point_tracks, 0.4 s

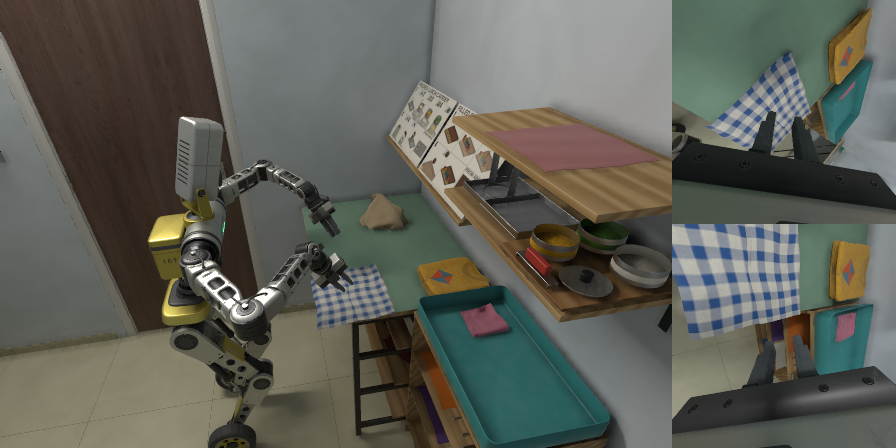R 33 206 1305, 58 57 58, 74 -66 -9, 25. L -4 36 1581, 56 82 7, 59 -33 -74, 24. Base. Camera 1826, -5 -85 -53
0: (323.7, 266.0, 1.235)
1: (339.9, 288.2, 1.307)
2: (349.9, 279.5, 1.303)
10: (317.4, 207.5, 1.572)
11: (337.1, 230.0, 1.565)
12: (330.8, 233.4, 1.597)
base: (0.000, 0.000, 0.000)

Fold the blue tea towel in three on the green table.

0: (322.1, 267.5, 1.237)
1: (337.9, 290.4, 1.307)
2: (347.3, 281.0, 1.308)
10: (314.4, 209.6, 1.571)
11: (334.6, 231.8, 1.565)
12: (327.7, 235.5, 1.599)
